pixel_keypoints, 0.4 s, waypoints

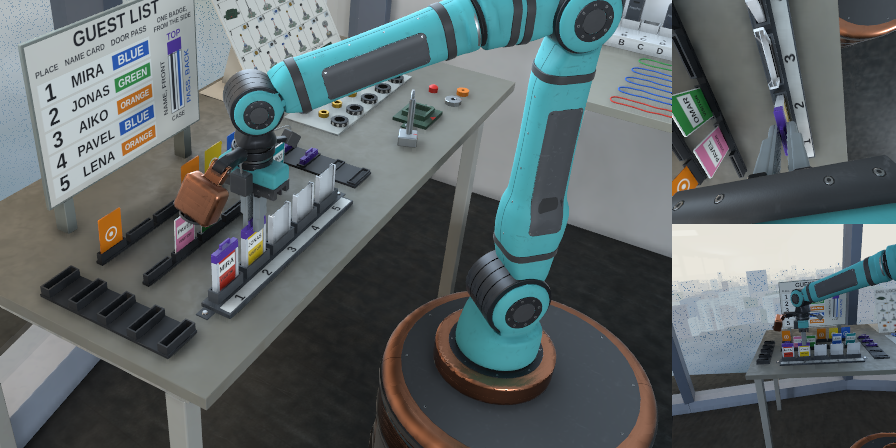R -140 -4 1366, -6 82 56, 87 32 -38, 9. Camera 1666, 6 -82 -57

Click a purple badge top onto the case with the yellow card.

R417404500406489502428501498
